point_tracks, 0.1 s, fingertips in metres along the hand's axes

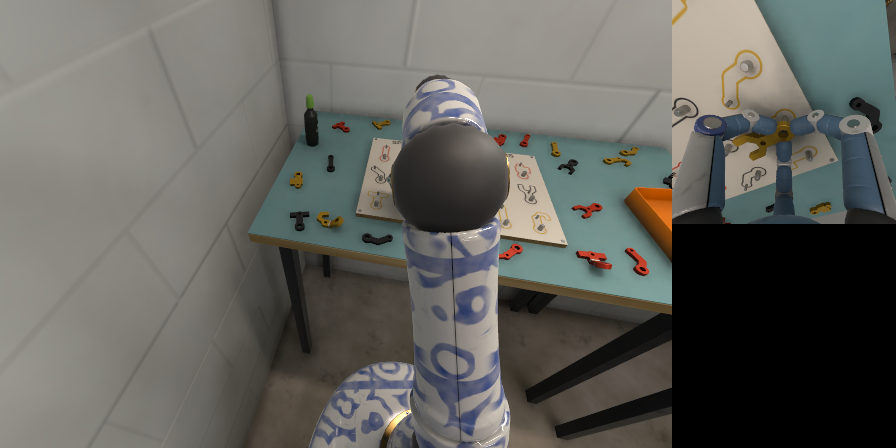R 170 -48 712, 0 67 74, -95 22 -21, 18, tips 0 -18 131, 14 8 131, -14 8 131. Base. Camera 1510, 0 -67 -74
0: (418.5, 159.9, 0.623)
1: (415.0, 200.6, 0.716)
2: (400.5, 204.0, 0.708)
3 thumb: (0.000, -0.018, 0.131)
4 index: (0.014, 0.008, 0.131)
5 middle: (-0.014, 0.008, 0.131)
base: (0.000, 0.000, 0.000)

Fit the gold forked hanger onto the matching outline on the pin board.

0: (418.0, 160.8, 0.625)
1: (412.0, 202.0, 0.716)
2: (403.2, 204.0, 0.711)
3 thumb: (0.000, -0.012, 0.128)
4 index: (0.006, 0.004, 0.126)
5 middle: (-0.006, 0.003, 0.126)
